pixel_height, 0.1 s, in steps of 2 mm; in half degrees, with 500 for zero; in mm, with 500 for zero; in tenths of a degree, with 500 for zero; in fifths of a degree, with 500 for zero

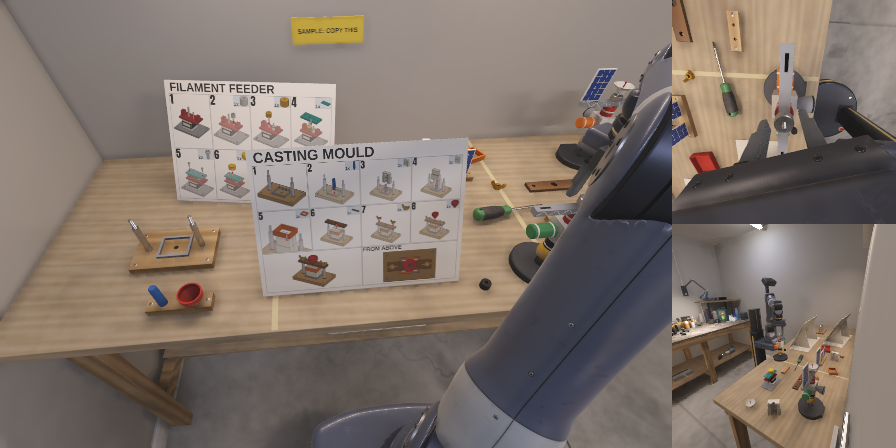R 453 402 436, 1 100 1, 42 1 -91, 43. Base. Head -5 47. Camera 1510, 0 73 68, 100 0 0

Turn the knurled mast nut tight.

R586198554500500500460 E500500
